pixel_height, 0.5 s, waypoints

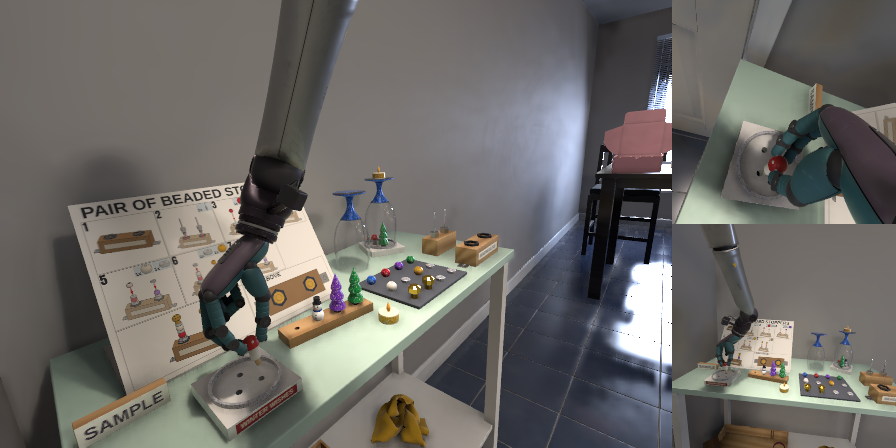R -134 240 381, 20 98 -7, -85 14 -51, 14, tips 15 32 124, 24 61 125, 6 61 125, -10 42 57, -22 41 52. Camera 321, -2 23 97, 100 7 0

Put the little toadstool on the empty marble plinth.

R250350059496500502486t501507498i499495499m500497499r499501499l501501499
